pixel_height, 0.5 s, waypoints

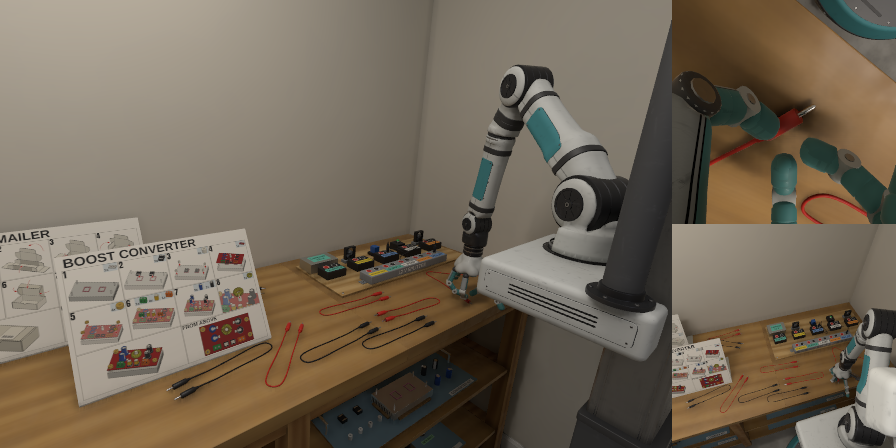R 456 551 1095, 2 100 0, -95 2 -32, 22, tips 0 -19 133, 113 -36 129, 11 15 133, -11 15 133, -113 -36 129. Base. Camera 570, 1 28 96, 100 -4 0

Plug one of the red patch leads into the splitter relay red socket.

R465301000500501500500t500500500i500500500m500500500r499501500l500500501 B500500500
